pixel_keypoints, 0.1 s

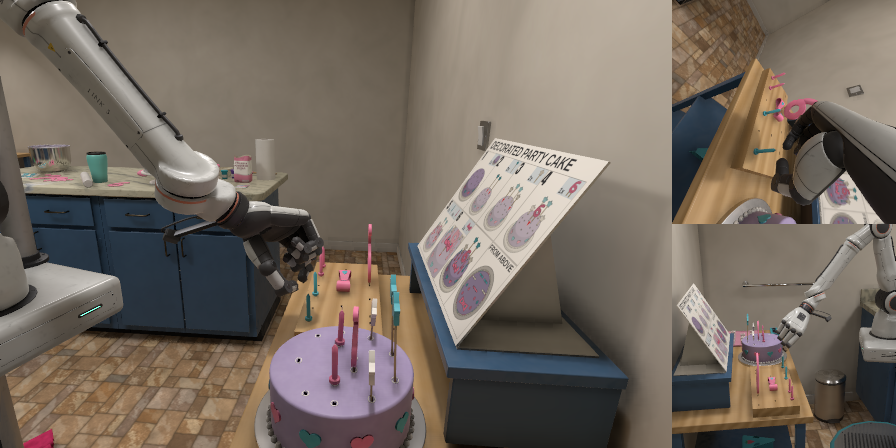R -65 120 742, 50 86 10, 38 -33 87, 8, tips 24 46 155, 25 88 157, 9 62 105, -14 57 94, -31 55 85. Camera 1306, 2 -96 -28

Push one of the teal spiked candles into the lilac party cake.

R436517524464599527470592519t500500500i500500500m500500500r500500500l500500500
